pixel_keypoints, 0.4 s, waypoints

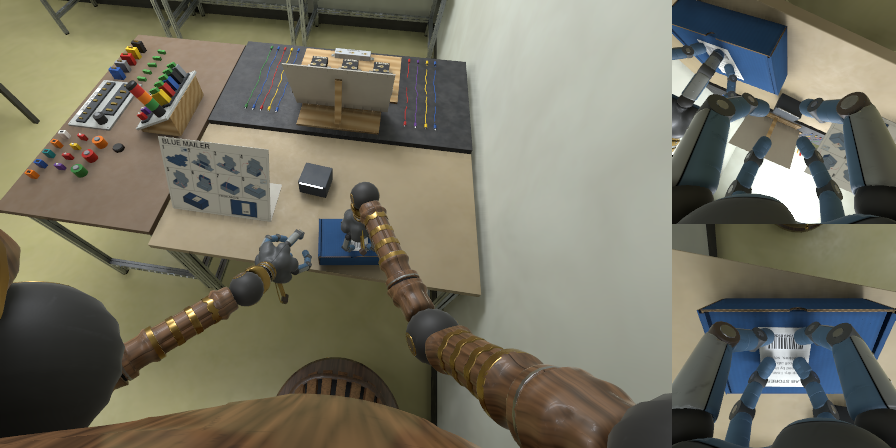R 81 61 1135, 0 49 87, -71 -61 35, 43, tips 0 -31 179, 32 0 179, 0 32 179, -31 0 179. L -136 74 1018, 28 -29 91, -47 79 40, 62, tips 0 42 179, 40 0 179, 0 -40 178, -40 0 179. Base. Camera 1111, 0 -50 -87

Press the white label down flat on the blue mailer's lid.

R527492473533528473516507479t500489500i511500500m500511500r489500500 L440553491451547494463514489t500505500i507500500m500493500r494500500 B500500500
